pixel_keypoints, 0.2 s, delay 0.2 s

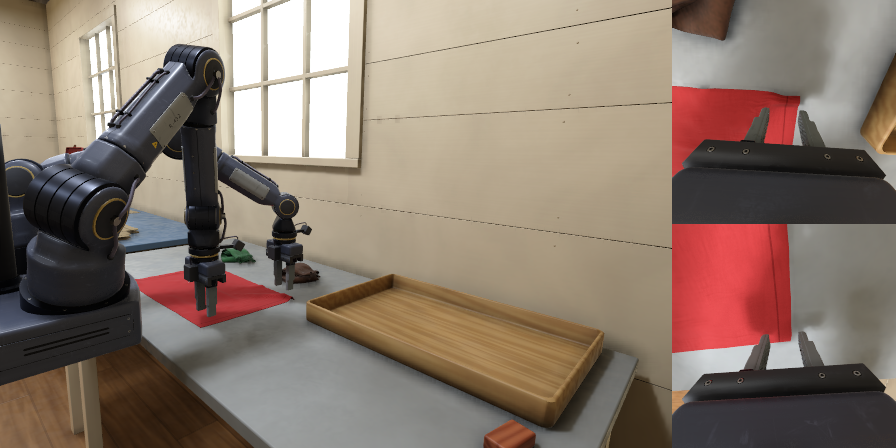R -312 202 947, -3 98 17, 72 14 -68, 41. L -149 168 1123, -4 98 17, 70 15 -69, 41. Base. Camera 1208, 3 -99 -17

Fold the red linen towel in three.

R369551500 L450529499456595499443587499 B500500500
